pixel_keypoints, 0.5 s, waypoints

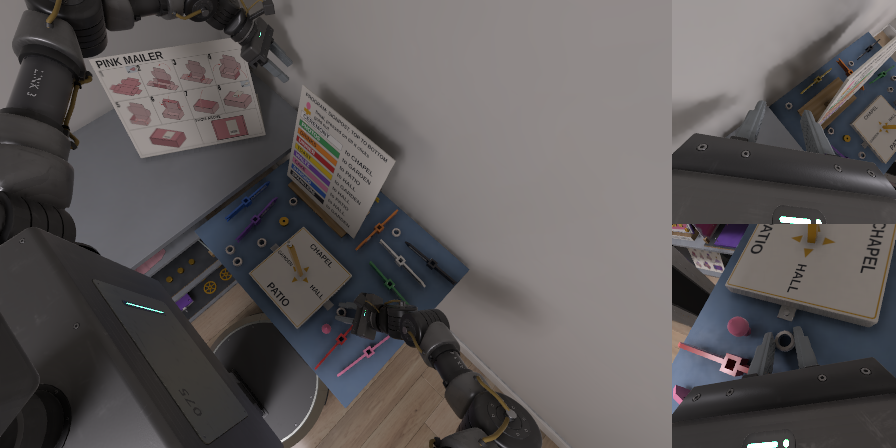R 17 252 919, -69 9 72, 28 -89 37, 27. L -137 -420 871, 62 36 69, -10 92 -38, 50. Base. Camera 961, 2 -38 -92

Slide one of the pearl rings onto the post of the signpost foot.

R538636480504633487506622476 L413218499
